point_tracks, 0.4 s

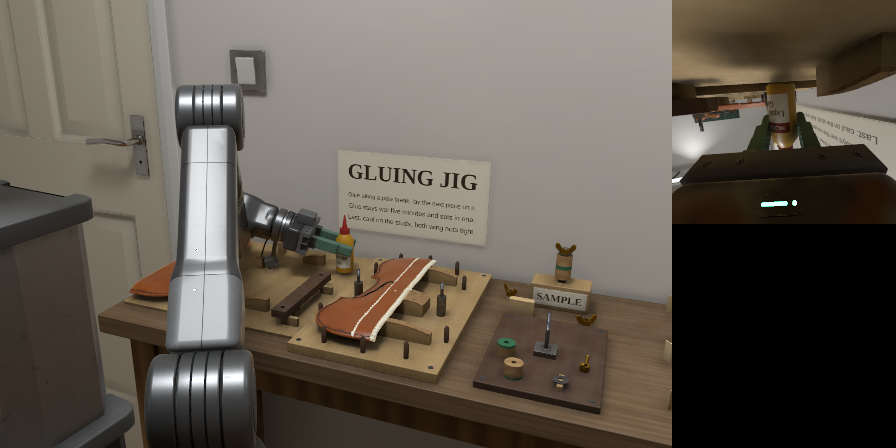R 24 46 1291, 95 30 -7, 16 -31 94, 34. Base. Camera 507, -1 -95 -31
0: (290.1, 228.0, 1.299)
1: (344.9, 250.4, 1.266)
2: (348.7, 241.1, 1.317)
base: (0.000, 0.000, 0.000)

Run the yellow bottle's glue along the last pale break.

0: (290.2, 232.2, 1.301)
1: (344.1, 256.7, 1.258)
2: (349.4, 243.6, 1.330)
